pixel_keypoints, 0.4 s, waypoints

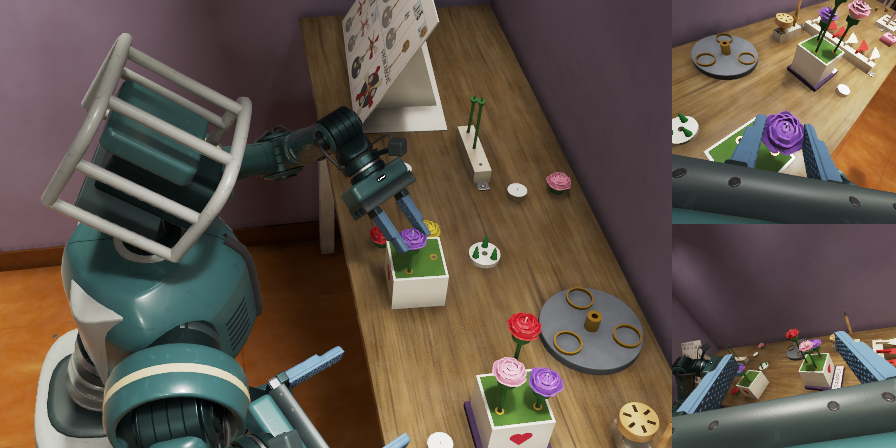R 31 193 937, 79 -38 48, 58 71 -39, 110. L 121 23 1366, 56 83 -1, -73 48 -49, 40. Base. Camera 1944, 0 -70 -71

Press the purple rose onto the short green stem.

R437843500 L533437508563541510585518506 B500500500
